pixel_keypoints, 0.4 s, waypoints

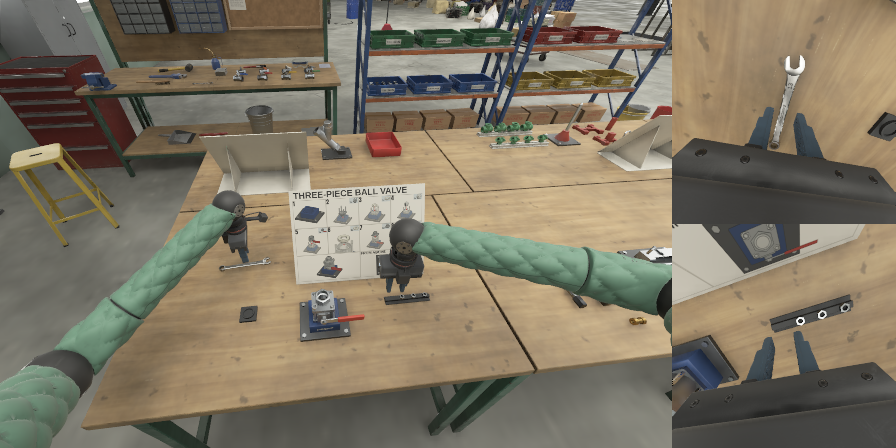R 172 184 821, 0 74 67, 100 -2 2, 28. L -303 102 942, 0 74 67, 23 66 -72, 30. Base. Head 0 42. Camera 764, 0 -74 -68

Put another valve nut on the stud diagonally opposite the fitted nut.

R573556526559595523574593526 L400505500 E500500
